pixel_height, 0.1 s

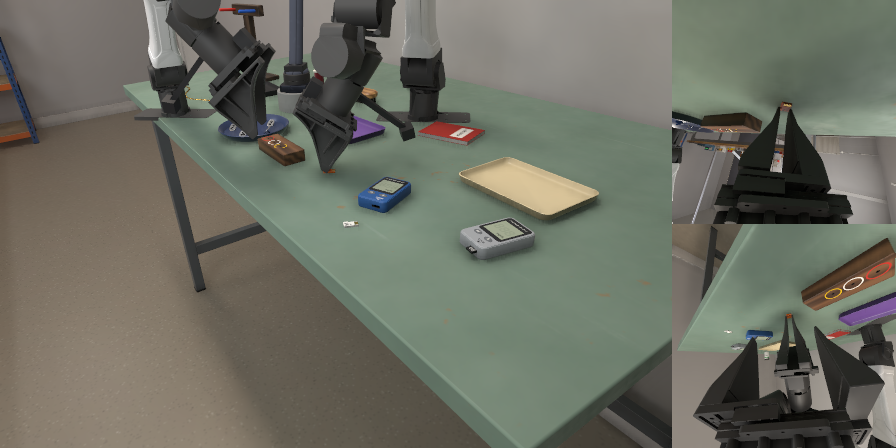R -144 237 742, 63 77 -5, 4 4 100, 75. L -31 312 740, -55 83 3, -4 1 -100, 11. Camera 326, -3 50 86, 100 5 0

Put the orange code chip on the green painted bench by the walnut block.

R254124089500500500496 L327163014500500500540
